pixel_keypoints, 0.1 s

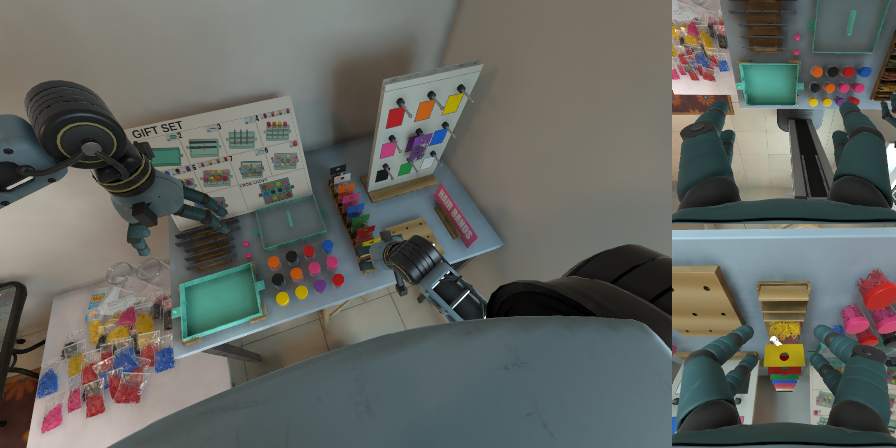R 102 69 692, -16 2 99, -95 28 -16, 62, tips 19 -39 131, 19 39 131, -19 39 131, -19 -39 131. L -264 10 468, 0 50 87, 95 -28 16, 112, tips 19 66 131, 19 -66 131, -19 -66 131, -19 66 131. Base. Camera 722, 0 -50 -87

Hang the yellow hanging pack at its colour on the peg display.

R552546538551531532520546531t500500500i500500500m500500500r500499500 L304443501386491500308523500 B500500500
